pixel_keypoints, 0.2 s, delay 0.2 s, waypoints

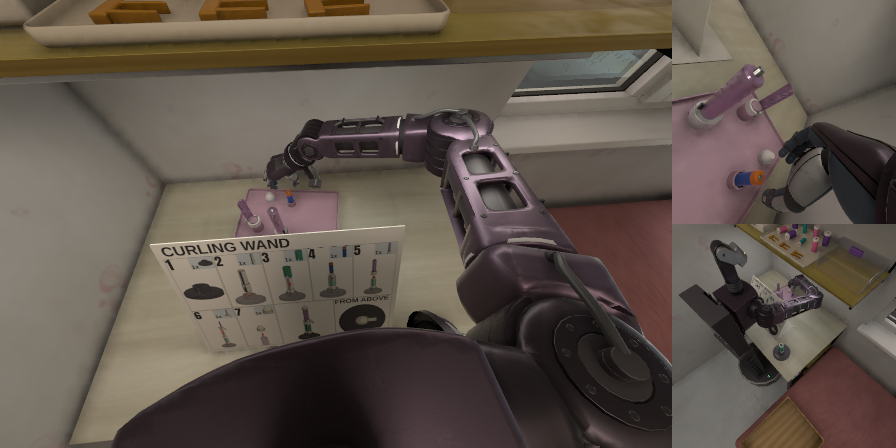R -144 -111 629, -2 24 97, -100 8 -4, 42, tips 13 12 105, 18 66 105, 3 67 105, -10 67 103, -23 69 92. Base. Camera 1355, 0 -50 -87

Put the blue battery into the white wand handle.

R440418538459446531441449531t500508500i500494500m500495500r500493500l500494500
